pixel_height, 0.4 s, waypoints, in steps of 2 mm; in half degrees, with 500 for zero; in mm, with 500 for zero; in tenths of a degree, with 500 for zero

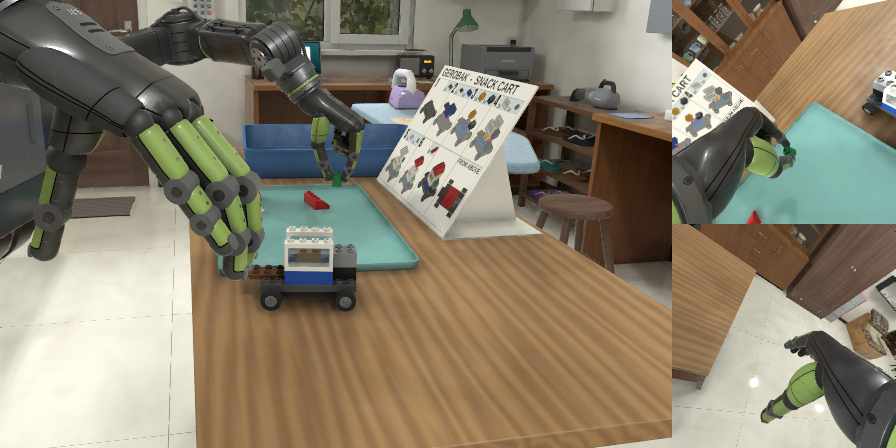R -110 133 366, 1 100 0, 100 -1 -4, 96, tips 15 -12 123, 21 106 124, 4 106 125, -13 107 122, -28 104 102. L 9 254 1049, 1 100 -1, -99 1 13, 4, tips 15 -33 124, 16 -58 126, 6 -45 62, -10 -43 56, -22 -42 51. Base. Camera 1180, 1 31 95, 100 -2 0

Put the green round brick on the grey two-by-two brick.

R142245523500500500500t500500500 L350188471500484500496t501486495i502514495m500500500r500500500l500500500 B500500500
